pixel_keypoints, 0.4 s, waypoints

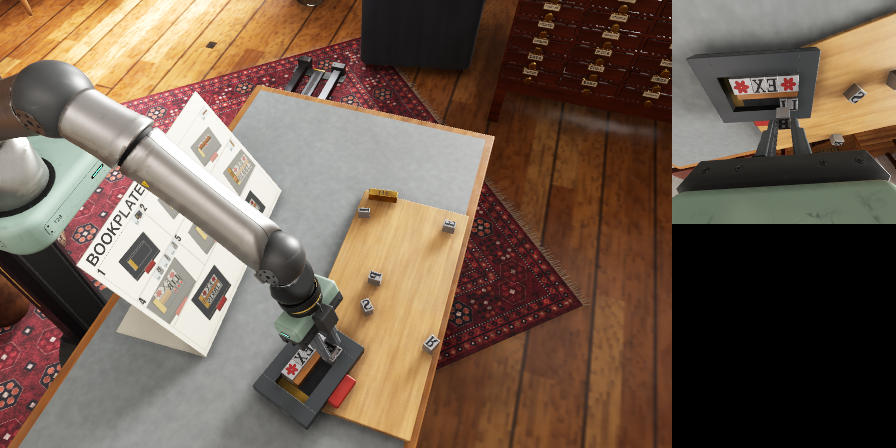R -13 207 889, 31 71 64, 56 -67 48, 19. Base. Camera 927, -3 -59 -80

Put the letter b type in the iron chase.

R458639495477713497489690494
